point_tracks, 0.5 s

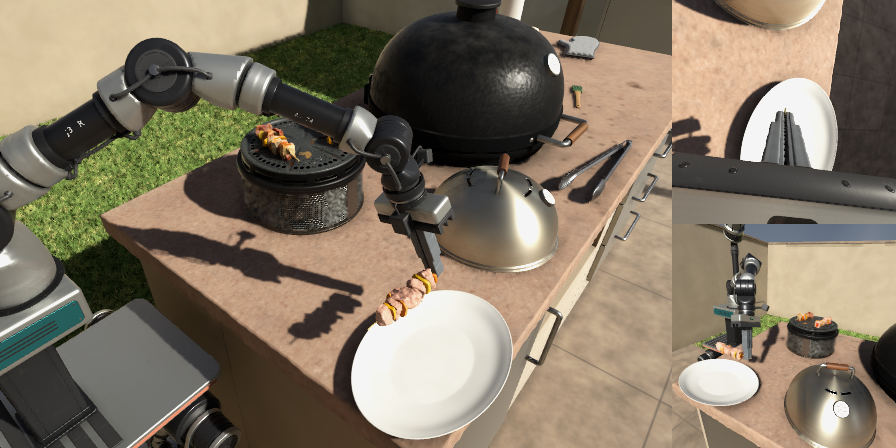R 183 82 898, 37 75 55, 70 16 -70, 2. Camera 743, -1 -79 -61
0: (415.3, 218.1, 0.832)
1: (428.2, 265.4, 0.905)
2: (438.2, 268.1, 0.890)

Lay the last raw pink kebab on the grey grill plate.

0: (380.5, 153.0, 0.849)
1: (393.9, 201.8, 0.930)
2: (403.7, 201.9, 0.920)
